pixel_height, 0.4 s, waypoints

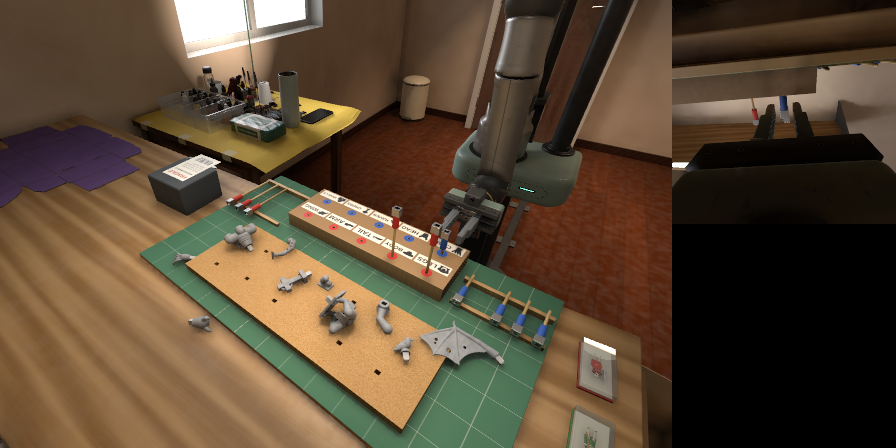R 221 421 516, -62 0 -79, 79 0 -62, 25. Base. Camera 491, 0 61 79, 100 0 0

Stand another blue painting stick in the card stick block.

R452230075502499496497 B500500500
